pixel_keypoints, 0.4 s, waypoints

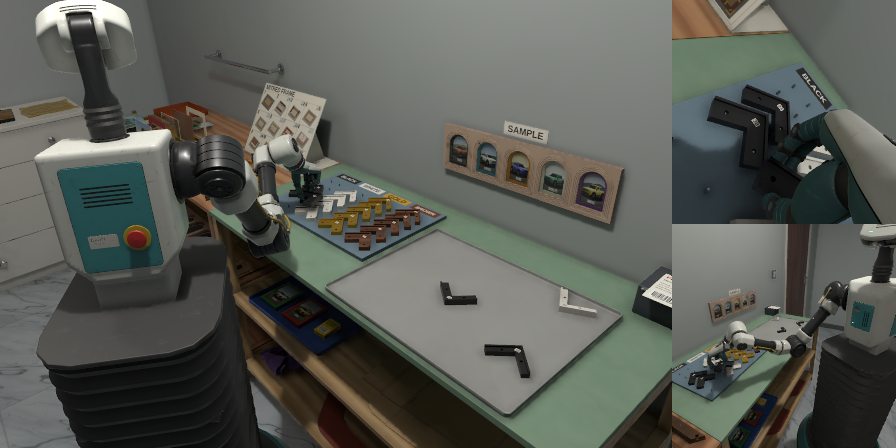R -99 -101 1659, 8 86 50, 45 -48 75, 26, tips 16 26 124, 24 67 125, 7 67 125, -10 43 56, -22 42 51. Base. Camera 754, -6 -88 -47

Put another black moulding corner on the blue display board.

R442397523445451525448444520t504531488i498484495m499485494r500500500l500500500
